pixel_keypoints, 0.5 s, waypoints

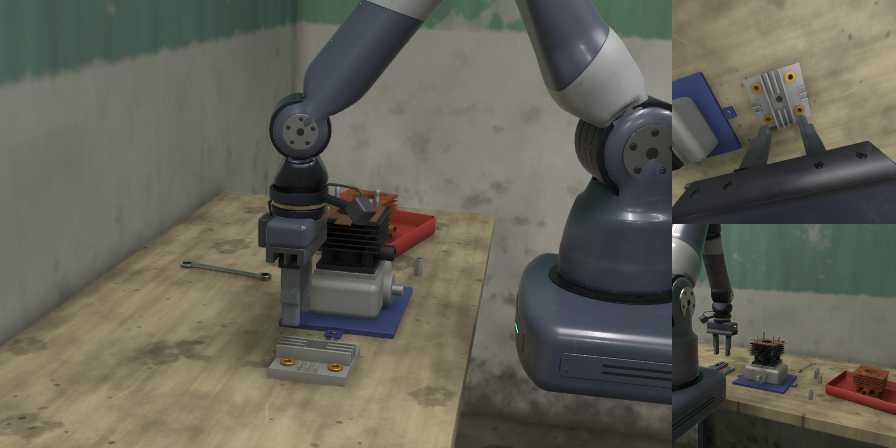R -48 102 1106, -3 96 27, -22 26 -94, 40. Base. Camera 1238, 3 -96 -27

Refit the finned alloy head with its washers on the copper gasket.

R482515502485642502473669502 B500500500
